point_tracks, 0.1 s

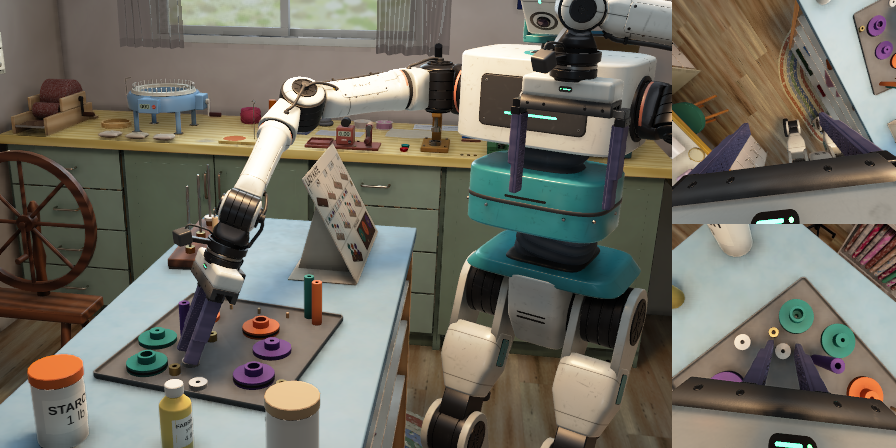R -251 216 1335, -36 92 16, -40 -30 87, 38. L 327 -47 1138, -1 95 32, -81 -20 55, 128. Base. Camera 1419, 1 -95 -32
0: (211.4, 285.5, 1.316)
1: (192.1, 357.1, 1.310)
2: (184.2, 342.0, 1.360)
10: (568.3, 108.6, 1.100)
11: (512.1, 182.1, 1.179)
12: (610.8, 199.7, 1.097)
base: (0.000, 0.000, 0.000)

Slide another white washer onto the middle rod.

0: (211.6, 289.8, 1.318)
1: (192.3, 361.3, 1.311)
2: (184.4, 346.1, 1.362)
10: (568.4, 108.7, 1.100)
11: (512.2, 182.2, 1.179)
12: (610.9, 199.8, 1.097)
